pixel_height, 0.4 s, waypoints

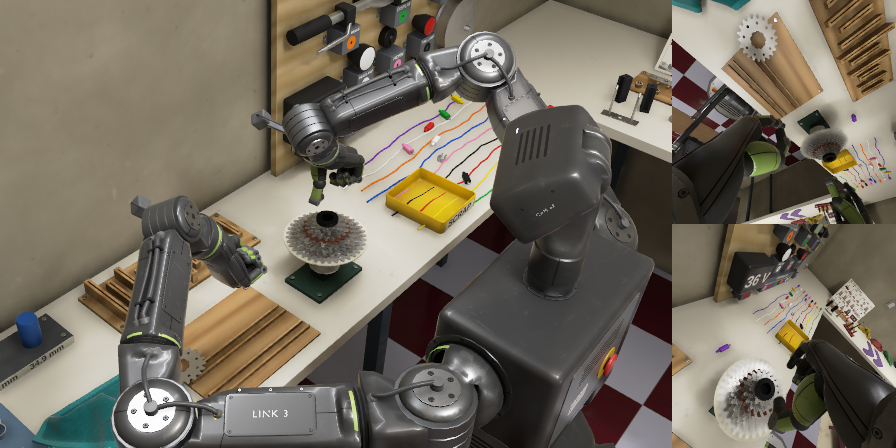R 34 863 1144, 1 100 0, 50 0 87, 29, tips 16 17 107, 16 77 108, 6 44 74, -10 40 66, -21 39 60. L -77 842 973, 64 20 74, 4 -97 23, 0, tips 33 -78 94, 29 -110 121, 5 -40 64, -10 -38 59, -22 -38 55. Base. Camera 1067, 3 63 77, 100 -5 0

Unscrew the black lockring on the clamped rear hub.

R328198191501542501501t500500500i500500500m500500500r500500500l501500500 L259243226t500500500i500500500m500500500r500500500l500500501 B500500500
